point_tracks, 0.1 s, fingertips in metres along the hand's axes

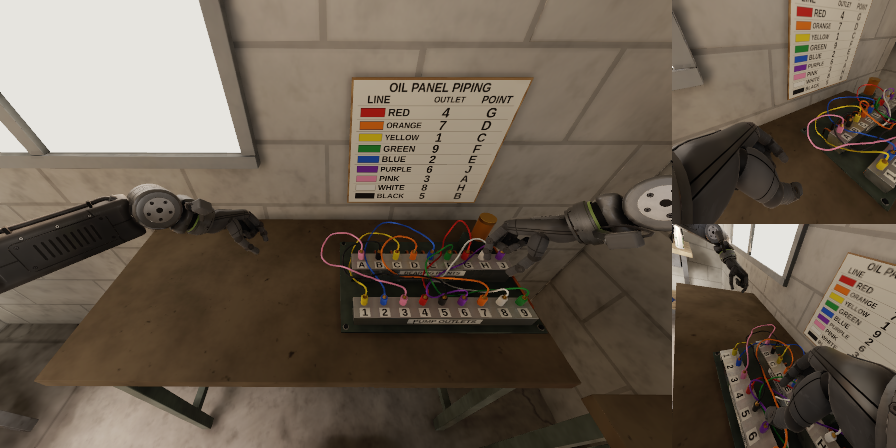R 296 69 439, -26 83 50, -58 -55 60, 17, tips 13 19 105, 13 60 105, 6 37 63, -8 34 55, -18 32 50. L -168 43 536, 56 75 35, -25 56 -79, 17, tips 13 -19 105, 13 -60 105, 6 -37 62, -8 -34 55, -18 -32 50. Base. Head 0 42. Camera 569, 0 -74 -67
0: (545.0, 203.6, 0.380)
1: (509.3, 267.9, 0.428)
2: (489.2, 254.8, 0.451)
3 thumb: (0.013, 0.019, 0.105)
4 index: (0.013, 0.060, 0.105)
5 middle: (0.006, 0.037, 0.063)
6 ring: (-0.008, 0.034, 0.055)
7 little: (-0.018, 0.032, 0.050)
10: (218.7, 199.8, 0.494)
11: (254.4, 247.6, 0.522)
12: (262.6, 237.3, 0.551)
13 thumb: (0.013, -0.019, 0.105)
14 index: (0.013, -0.060, 0.105)
15 middle: (0.006, -0.037, 0.062)
16 ring: (-0.008, -0.034, 0.055)
17 little: (-0.018, -0.032, 0.050)
base: (0.000, 0.000, 0.000)
head: (0.001, 0.733)

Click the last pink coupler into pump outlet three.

done
